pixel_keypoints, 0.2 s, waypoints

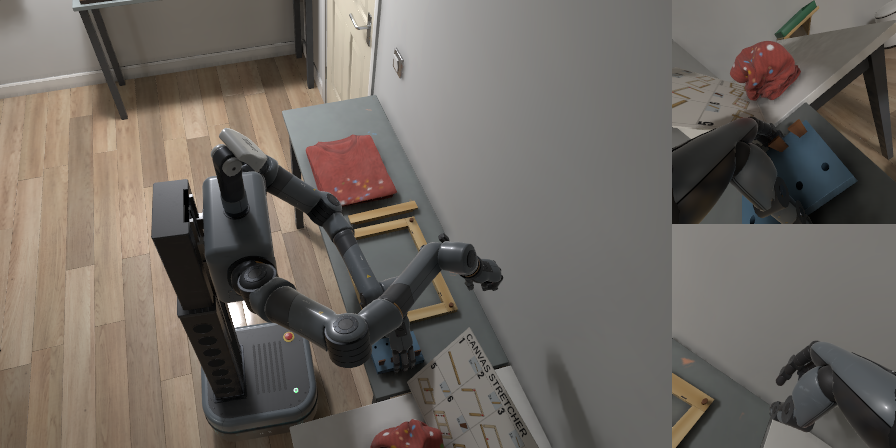R 390 166 1476, -1 61 79, 97 -19 16, 12, tips 17 27 123, 25 67 125, 6 44 75, -13 40 66. L 180 396 1660, 1 61 79, -26 -76 59, 96, tips 16 13 122, 29 -101 124, 6 -101 124, -17 -101 121. Base. Camera 1575, 2 -61 -79

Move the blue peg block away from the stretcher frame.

R650552500636589500644587500t500501500i500500500m500500500r500500499 L560664500551665500563715500t500501499i500500500m500499500r500499500 B500500500
